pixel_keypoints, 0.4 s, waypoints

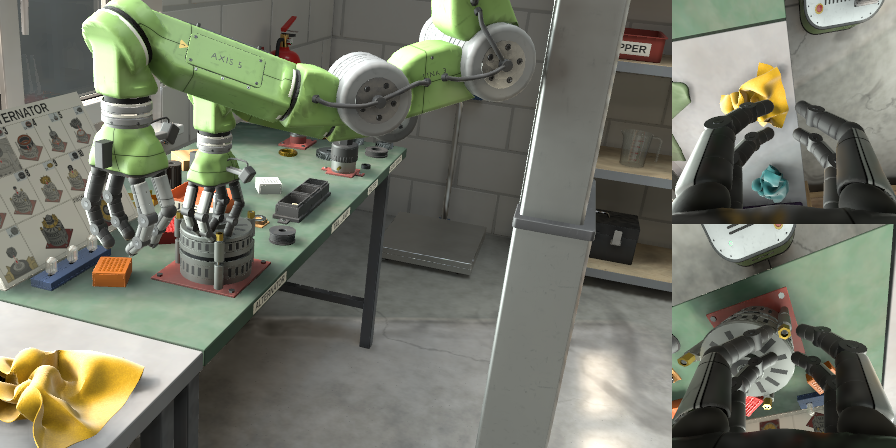R -220 10 1325, -8 93 36, -57 25 -78, 24, tips 18 -19 146, 18 21 146, -18 16 146, -18 -16 146. L -263 17 946, -7 93 35, 88 23 -42, 23, tips 18 20 147, 18 -20 147, -18 -19 147, -18 19 147. Base. Camera 614, 8 -93 -36

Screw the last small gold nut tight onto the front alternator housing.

R375414489373505489376517489t500499500i500498500m500503500r500496500 L293383500309525499281511501t500500500i500500500m500500500r500500500
